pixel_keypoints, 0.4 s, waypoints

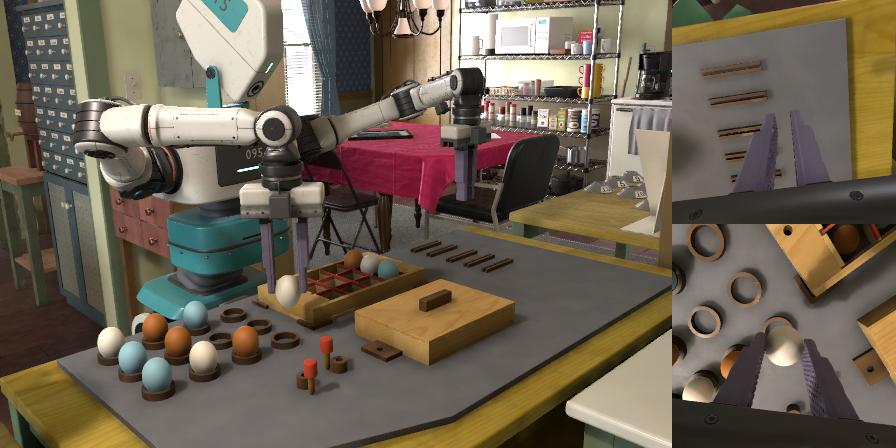R -79 99 1105, 4 96 26, 100 -2 -6, 40. L 302 -69 1575, 4 96 26, 74 -20 64, 16. Base. Camera 494, -3 -96 -26

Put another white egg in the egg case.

R504445601491543598521542598 L628378500 B500500500
